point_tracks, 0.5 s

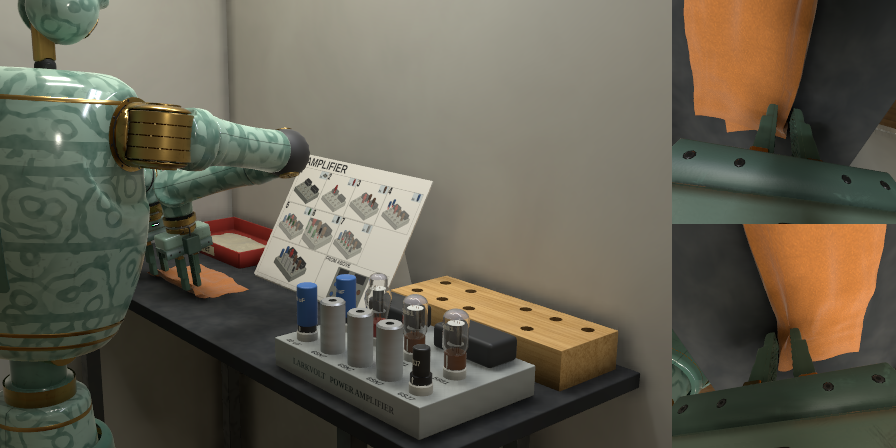R -309 125 2007, 12 94 33, 77 -29 57, 17. L -398 97 2112, 12 94 31, -77 29 -57, 17. Base. Camera 624, 0 -97 -24
0: (180.5, 228.7, 1.968)
1: (182.8, 284.1, 1.996)
2: (197.5, 278.5, 2.017)
10: (148.2, 216.0, 2.075)
11: (150.7, 268.9, 2.102)
12: (165.1, 263.8, 2.123)
base: (0.000, 0.000, 0.000)

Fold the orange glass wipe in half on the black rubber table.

0: (181.0, 223.4, 1.966)
1: (182.7, 279.1, 1.993)
2: (197.4, 273.7, 2.014)
10: (149.8, 203.7, 2.072)
11: (150.7, 257.2, 2.096)
12: (165.2, 252.7, 2.118)
